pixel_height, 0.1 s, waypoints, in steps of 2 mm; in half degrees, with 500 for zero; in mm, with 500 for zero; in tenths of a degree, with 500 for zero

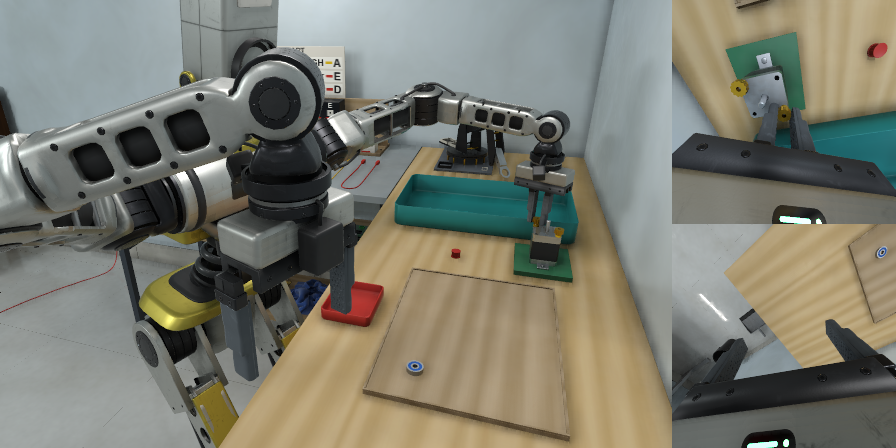R -42 270 363, 0 100 0, 66 0 75, 110. L 447 463 1015, 0 100 0, -72 0 69, 18. Base. Camera 1369, -1 42 91, 100 3 0

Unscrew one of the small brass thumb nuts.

R297327549 L537217453500414500482 B499500500
